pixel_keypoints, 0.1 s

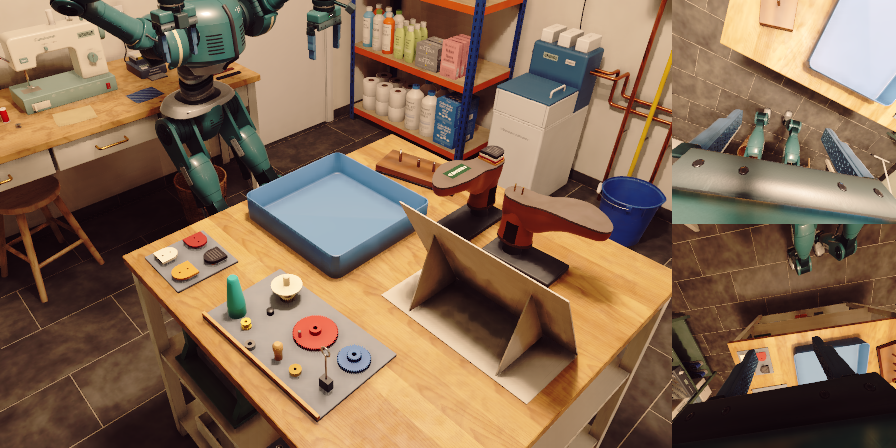R -423 -463 1546, 1 80 60, 70 -43 57, 76. L -35 -532 1736, 0 80 60, -58 49 -65, 110. Base. Camera 985, 0 -80 -60

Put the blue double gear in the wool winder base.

R323194507319265514342257500 L487179500 B500500500
